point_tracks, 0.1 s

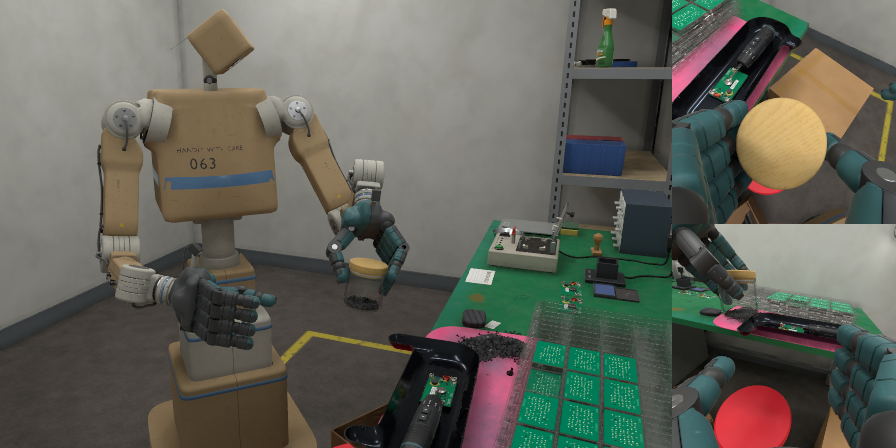R -168 179 1181, 97 20 -12, -15 17 -97, 117, tips 0 -73 180, 43 70 184, 14 70 184, -14 70 184, -43 70 184. L 65 113 1251, -5 87 -48, -99 -12 -11, 76, tips 0 51 180, 43 -50 183, 14 -50 183, -14 -50 183, -43 -50 183. Camera 623, 0 -96 -26
0: (199.2, 297.3, 1.195)
1: (263.1, 299.5, 1.248)
2: (243.8, 320.6, 1.115)
3: (0.000, -0.073, 0.180)
4: (0.043, 0.070, 0.184)
5: (0.014, 0.070, 0.184)
6: (-0.014, 0.070, 0.184)
7: (-0.043, 0.070, 0.184)
10: (365.8, 226.5, 1.309)
11: (343.1, 272.2, 1.246)
12: (385.9, 276.8, 1.257)
13: (0.000, 0.051, 0.180)
14: (0.043, -0.050, 0.183)
15: (0.014, -0.050, 0.183)
16: (-0.014, -0.050, 0.183)
17: (-0.043, -0.050, 0.183)

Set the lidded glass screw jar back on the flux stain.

0: (198.7, 297.4, 1.195)
1: (262.8, 299.5, 1.248)
2: (243.3, 320.8, 1.114)
4: (0.043, 0.071, 0.184)
5: (0.014, 0.071, 0.184)
6: (-0.014, 0.071, 0.184)
7: (-0.043, 0.071, 0.184)
10: (376.7, 217.8, 1.342)
11: (362.0, 263.3, 1.278)
12: (396.4, 265.9, 1.294)
13: (0.000, 0.020, 0.173)
14: (0.043, -0.035, 0.181)
15: (0.014, -0.034, 0.181)
16: (-0.014, -0.034, 0.181)
17: (-0.043, -0.035, 0.181)
